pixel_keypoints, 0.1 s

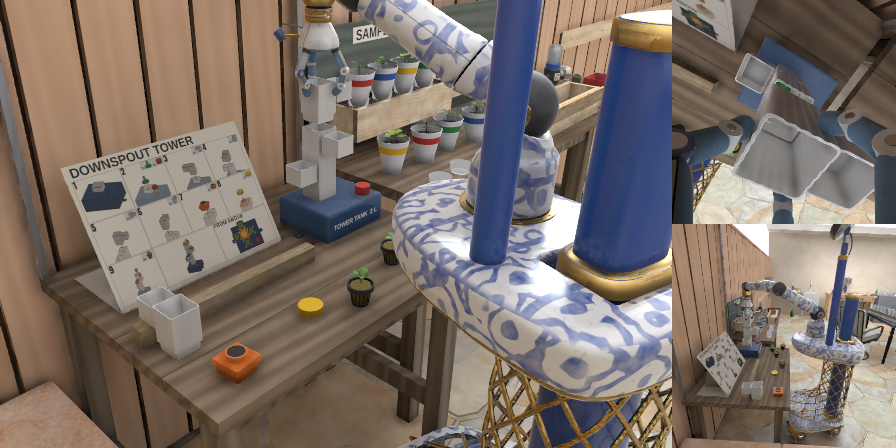R -40 -311 1453, -2 89 45, 68 -32 66, 60, tips 0 -35 145, 35 19 146, -35 19 146. Base. Camera 710, 0 -90 -45

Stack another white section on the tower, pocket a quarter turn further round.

R482230506472312510491304503t500518494i467488487m533487487 B500500500
